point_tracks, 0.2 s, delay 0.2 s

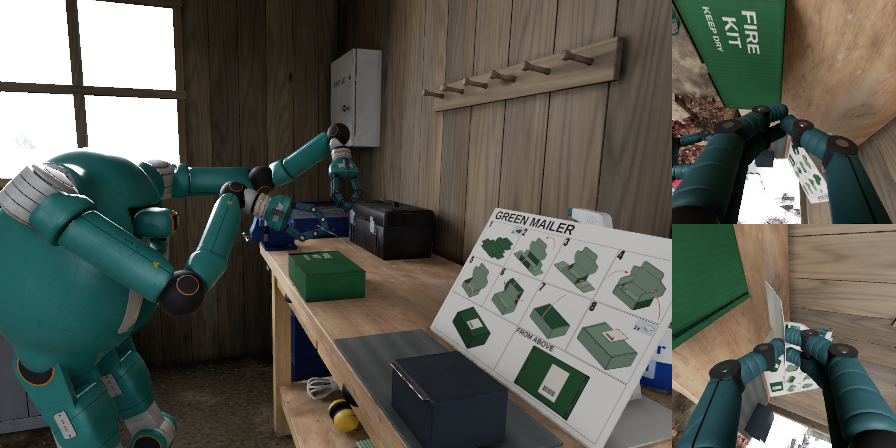R -35 11 1092, 93 36 6, 36 -93 -4, 0, tips 0 -6 145, 12 6 146, -12 6 146. L 36 -55 1277, 12 95 -28, 96 -3 29, 0, tips 0 4 144, 12 -4 146, -12 -3 146. Base. Camera 375, 1 -99 -16
0: (276.6, 210.6, 1.084)
1: (319.8, 231.2, 1.092)
2: (322.6, 223.9, 1.091)
3: (0.000, -0.006, 0.145)
4: (0.012, 0.006, 0.146)
5: (-0.012, 0.006, 0.146)
10: (342.1, 167.3, 1.311)
11: (350.2, 204.3, 1.279)
12: (343.8, 204.5, 1.274)
13: (0.000, 0.004, 0.144)
14: (0.012, -0.004, 0.146)
15: (-0.012, -0.003, 0.146)
base: (0.000, 0.000, 0.000)

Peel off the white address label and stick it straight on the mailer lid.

0: (275.9, 210.1, 1.164)
1: (315.2, 231.2, 1.172)
2: (318.2, 224.5, 1.171)
3: (0.000, 0.008, 0.137)
4: (0.012, -0.004, 0.141)
5: (-0.012, -0.006, 0.140)
10: (342.0, 167.2, 1.311)
11: (350.2, 204.2, 1.279)
12: (343.8, 204.4, 1.274)
14: (0.012, -0.003, 0.145)
